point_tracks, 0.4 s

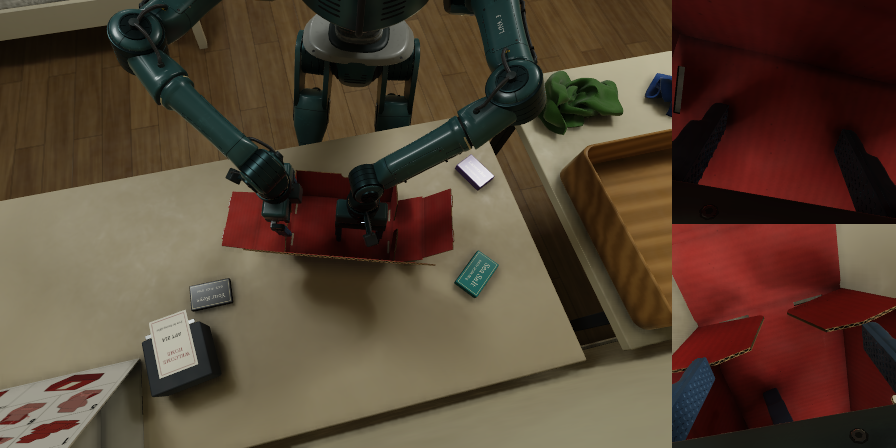R -105 -39 870, 10 24 96, 7 -97 24, 110. L 53 32 939, -3 53 85, -100 -8 2, 80. Base. Camera 896, 1 -38 -92
0: (274.7, 187.8, 0.755)
1: (285.0, 234.1, 0.855)
2: (290.8, 178.2, 0.886)
10: (361.2, 208.1, 0.838)
11: (336.2, 234.6, 0.940)
12: (377.7, 237.9, 0.939)
base: (0.000, 0.000, 0.000)

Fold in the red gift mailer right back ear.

0: (277.5, 181.5, 0.777)
1: (287.6, 224.3, 0.878)
2: (292.5, 178.7, 0.907)
10: (361.3, 211.2, 0.853)
11: (336.8, 236.5, 0.956)
12: (377.6, 239.8, 0.955)
